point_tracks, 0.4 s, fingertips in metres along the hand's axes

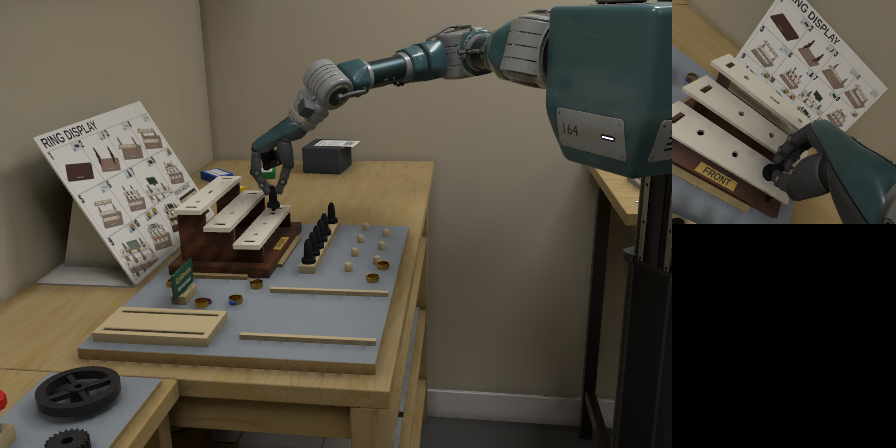R -120 -70 1386, 0 95 32, -99 -5 16, 5, tips 15 36 124, 23 57 125, 6 55 125, -10 42 57, -22 41 52. Base. Camera 478, -4 -95 -30
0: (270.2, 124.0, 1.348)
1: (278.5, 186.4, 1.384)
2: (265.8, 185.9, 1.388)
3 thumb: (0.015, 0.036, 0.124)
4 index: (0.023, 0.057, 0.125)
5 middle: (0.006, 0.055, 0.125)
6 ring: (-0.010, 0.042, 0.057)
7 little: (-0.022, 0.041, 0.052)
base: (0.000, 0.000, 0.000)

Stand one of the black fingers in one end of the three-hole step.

0: (270.0, 126.9, 1.354)
1: (276.3, 189.2, 1.389)
2: (266.2, 188.7, 1.392)
3 thumb: (0.015, 0.043, 0.122)
4 index: (0.023, 0.052, 0.124)
5 middle: (0.006, 0.053, 0.124)
6 ring: (-0.010, 0.042, 0.056)
7 little: (-0.021, 0.041, 0.051)
